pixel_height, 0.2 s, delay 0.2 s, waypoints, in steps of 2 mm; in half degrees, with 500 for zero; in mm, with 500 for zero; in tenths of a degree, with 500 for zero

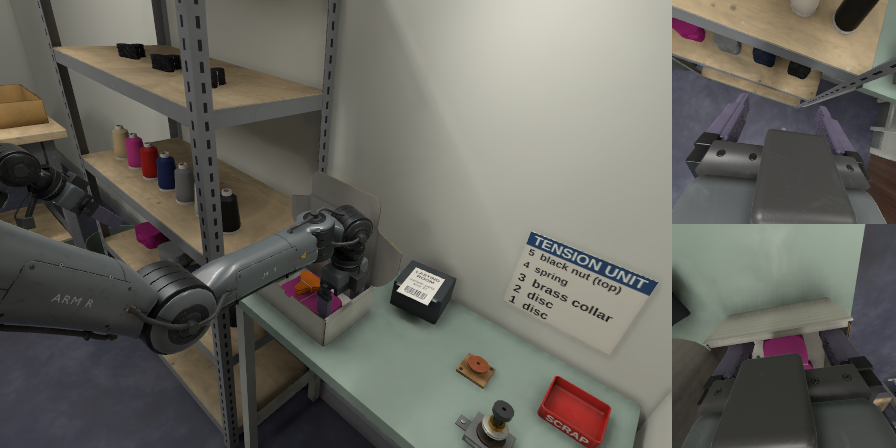R 60 586 631, 0 100 0, -68 0 -73, 94. L -509 483 780, 35 78 52, 83 -1 -55, 94. Base. Camera 1440, 4 51 86, 100 -9 0

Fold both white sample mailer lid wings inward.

R354325427501501500500 L101214478 B500500500
